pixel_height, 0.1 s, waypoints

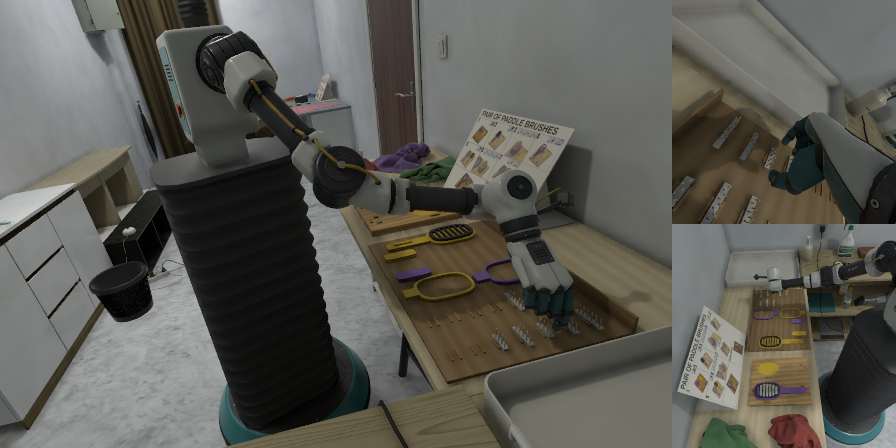R 308 474 530, 0 100 0, 18 0 -98, 28, tips 15 17 124, 15 76 125, 6 43 74, -10 40 66, -21 39 59. Base. Camera 525, -6 42 90, 99 14 0

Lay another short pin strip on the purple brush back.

R546318038500500500501t500500500i500500500m500501500r500500500l500500500 B500500500
